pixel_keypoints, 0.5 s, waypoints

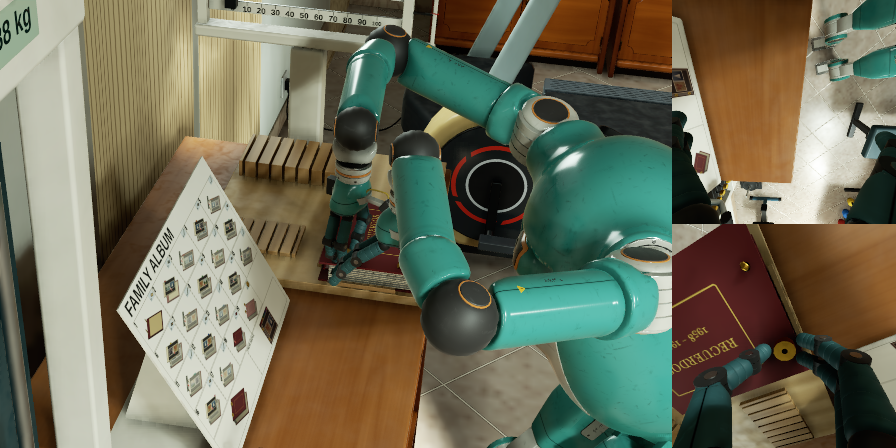R 21 46 1871, -5 85 53, -51 43 -74, 27, tips 0 -23 145, 12 21 147, -12 21 147. L 97 102 1652, -6 84 53, 98 14 -11, 126, tips 0 100 127, 12 -101 130, -12 -100 130. Base. Camera 1104, 5 -85 -53

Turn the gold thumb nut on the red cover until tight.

R514448500503527500519550499t500501500i500500500m500500500 L570499500i500500500m500500500 B499500500
